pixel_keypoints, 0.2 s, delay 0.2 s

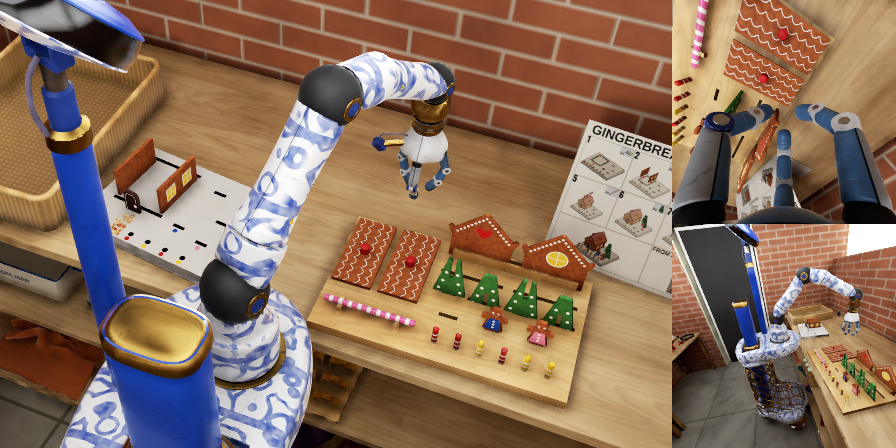R 163 -77 1760, -5 70 71, 36 -65 67, 30, tips 0 -23 146, 19 12 146, -20 12 146. Base. Camera 2216, 3 -70 -72

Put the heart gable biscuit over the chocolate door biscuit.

R641383493627464493635438495t500500500i500500500m500500500
